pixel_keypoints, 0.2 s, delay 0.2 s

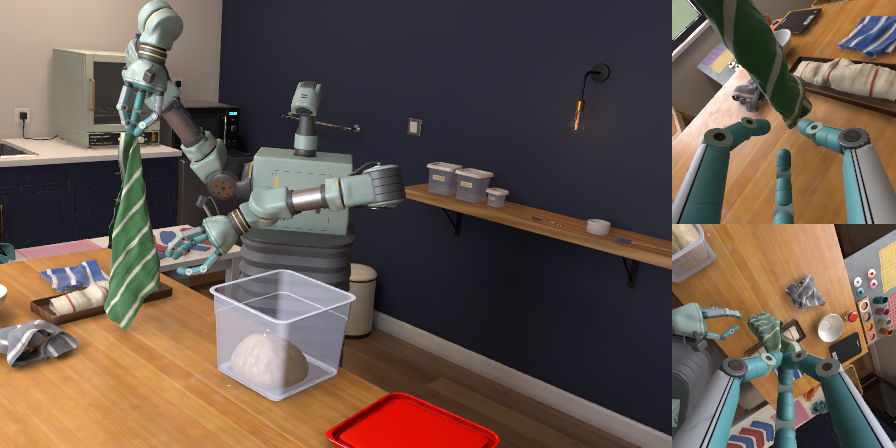R -442 -207 1486, -27 96 7, -95 -28 16, 0, tips 0 -9 146, 4 1 143, -6 6 145. L -367 80 1577, -86 51 -6, -23 -28 93, 37, tips 0 27 147, 23 -13 147, -23 -14 147. Base. Camera 1579, 9 -96 -25

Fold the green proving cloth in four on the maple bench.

R311278502302359504293356500t500509495i493497496m510492494 L385513497341545501340557500t500500500i500500500m500500500
